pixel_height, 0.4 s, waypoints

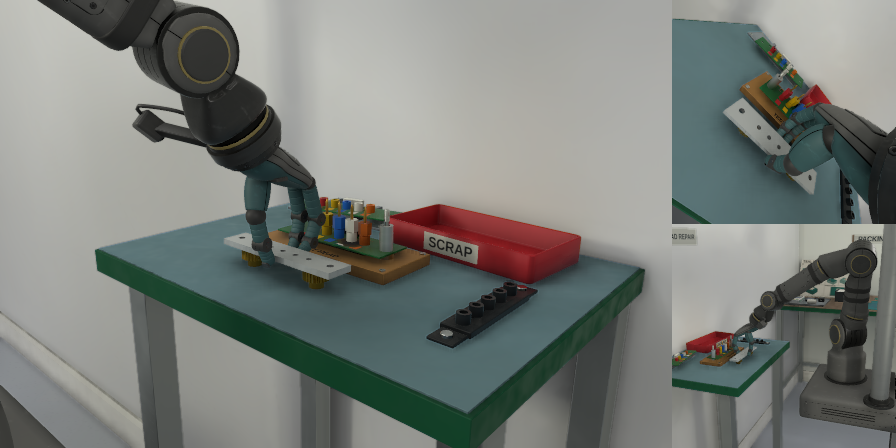R -51 180 543, 0 100 0, 67 0 74, 25, tips 13 20 105, 20 58 105, 5 58 105. Base. Camera 206, 0 27 96, 100 0 0

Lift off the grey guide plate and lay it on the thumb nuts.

R282249026500500500485t501513497i499495499m500494498 B500500500
